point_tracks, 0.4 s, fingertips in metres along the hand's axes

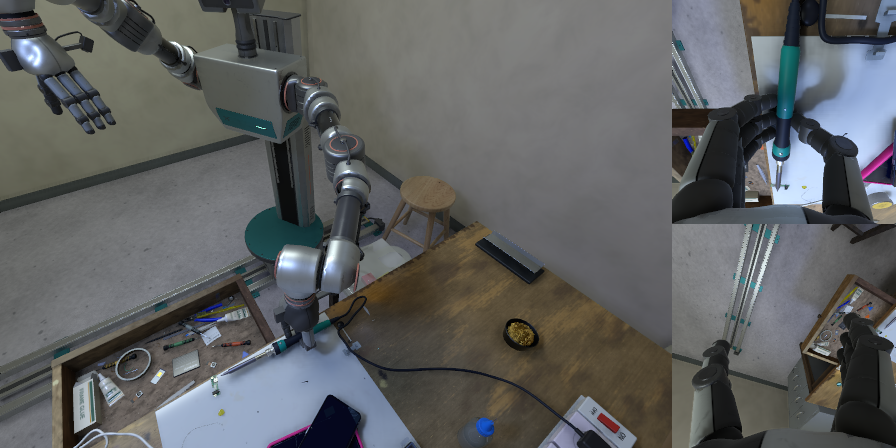R -551 -232 641, -1 72 69, 89 32 -32, 126, tips 0 -75 145, 23 74 147, 0 74 147, -23 74 147. L -80 250 684, -7 74 66, 49 61 -63, 13, tips 0 16 144, 23 -14 146, 0 -15 147, -23 -16 147. Base. Camera 1437, 1 -72 -69
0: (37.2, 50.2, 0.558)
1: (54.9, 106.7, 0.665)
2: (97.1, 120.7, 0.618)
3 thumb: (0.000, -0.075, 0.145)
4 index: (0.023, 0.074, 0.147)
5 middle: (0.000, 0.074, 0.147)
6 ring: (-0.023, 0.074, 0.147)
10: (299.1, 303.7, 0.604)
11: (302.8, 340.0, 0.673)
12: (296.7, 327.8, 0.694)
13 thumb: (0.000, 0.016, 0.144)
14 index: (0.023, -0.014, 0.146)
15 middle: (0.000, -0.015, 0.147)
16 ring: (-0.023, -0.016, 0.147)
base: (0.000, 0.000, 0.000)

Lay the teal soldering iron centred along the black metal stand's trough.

10: (299.4, 302.4, 0.600)
11: (301.8, 336.6, 0.673)
12: (298.1, 329.2, 0.686)
13 thumb: (0.000, -0.007, 0.133)
14 index: (0.023, -0.001, 0.142)
15 middle: (0.000, -0.001, 0.142)
16 ring: (-0.023, -0.002, 0.141)
